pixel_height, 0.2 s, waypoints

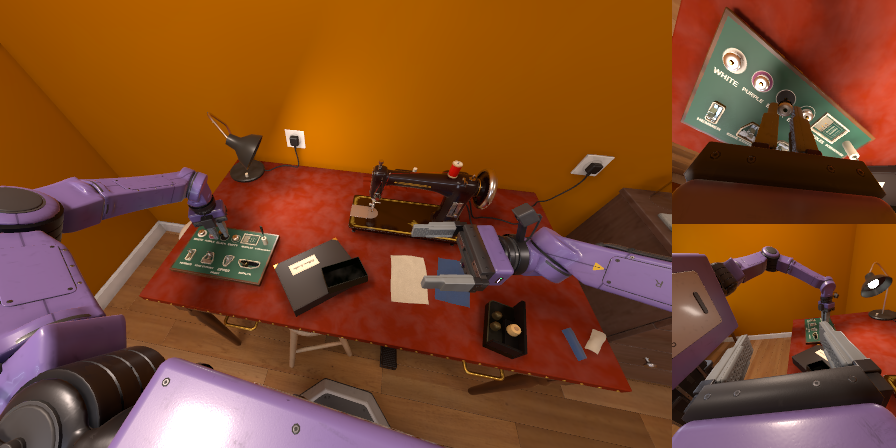R 155 361 226, -100 7 4, 4 -1 100, 94. L -383 640 482, 0 100 -1, 95 0 30, 19. Base. Camera 694, 0 78 63, 100 0 0

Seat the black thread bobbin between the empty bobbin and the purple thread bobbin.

R423253332 L220233049500500500493 B500500500
